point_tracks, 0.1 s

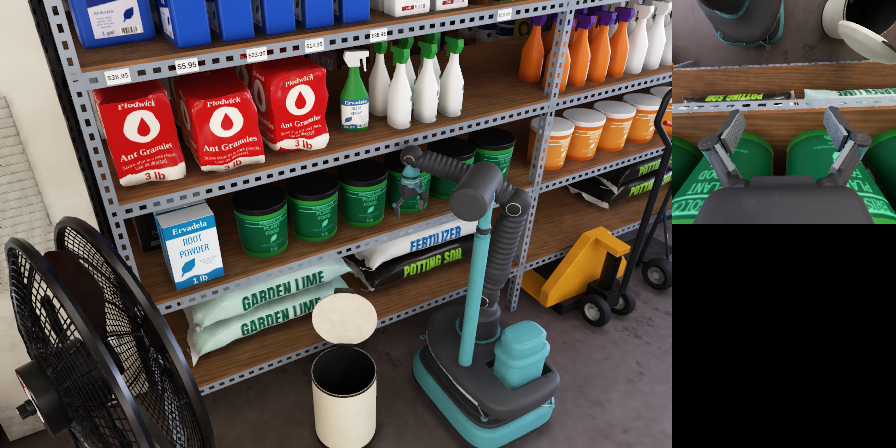R 272 -42 2049, 3 84 54, -89 26 -36, 96. Camera 1917, -3 -84 -54
0: (409.2, 183.6, 1.984)
1: (420.8, 207.9, 2.070)
2: (394.6, 215.9, 2.028)

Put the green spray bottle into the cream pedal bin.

hold
